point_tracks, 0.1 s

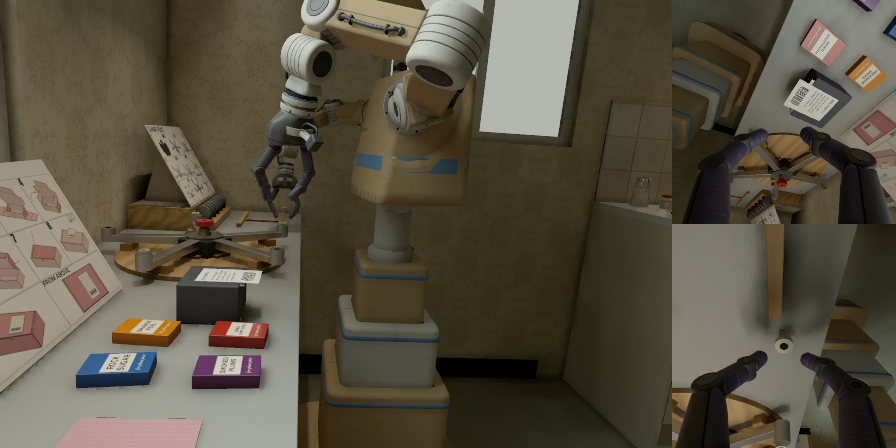R -188 -34 1613, -4 100 -7, 100 5 9, 36, tips 0 -26 146, 0 26 146. L -100 -56 809, -24 87 43, -82 6 -58, 35, tips 0 26 146, 0 -25 146. Base. Camera 1125, 6 -98 -19
0: (284.3, 180.6, 1.622)
1: (274.9, 213.3, 1.611)
2: (290.5, 214.0, 1.616)
3: (0.000, -0.026, 0.146)
4: (0.000, 0.026, 0.146)
10: (292.9, 127.9, 0.758)
11: (265.8, 192.2, 0.793)
12: (292.8, 191.7, 0.825)
13: (0.000, 0.026, 0.146)
14: (0.000, -0.025, 0.146)
base: (0.000, 0.000, 0.000)

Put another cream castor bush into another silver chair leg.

0: (284.2, 186.8, 1.626)
1: (274.7, 219.4, 1.615)
2: (290.2, 220.1, 1.620)
4: (0.000, 0.027, 0.147)
10: (292.9, 128.0, 0.758)
11: (265.7, 192.3, 0.793)
12: (292.7, 191.7, 0.825)
13: (0.000, 0.027, 0.146)
